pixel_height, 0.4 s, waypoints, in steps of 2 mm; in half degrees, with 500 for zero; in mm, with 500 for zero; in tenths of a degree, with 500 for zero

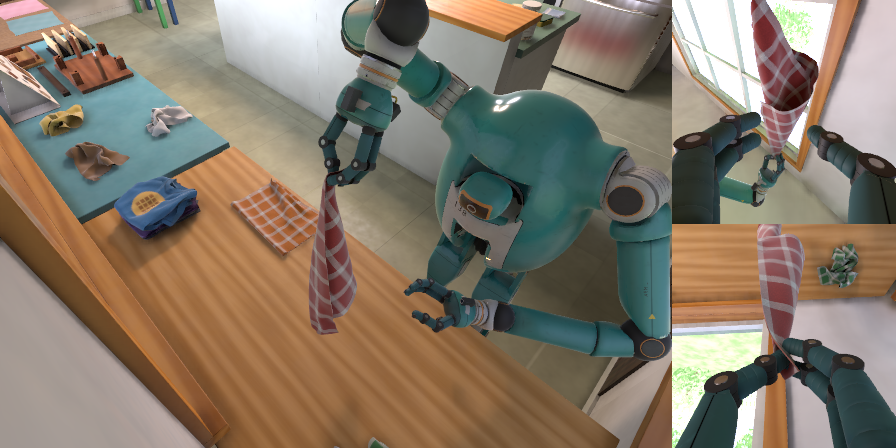R -2 412 470, -38 85 -38, 70 -1 -71, 0, tips 0 -2 142, 12 7 145, -12 5 145. L 176 786 470, -92 -38 -6, 6 0 -100, 45, tips 0 32 146, 12 -30 147, -12 -31 147. Base. Camera 1761, 0 74 67, 100 0 0

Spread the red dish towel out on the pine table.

R335175675500500500500t500520487i500481490m500483490 L415301488500500500501t500500500i500500500m500500500
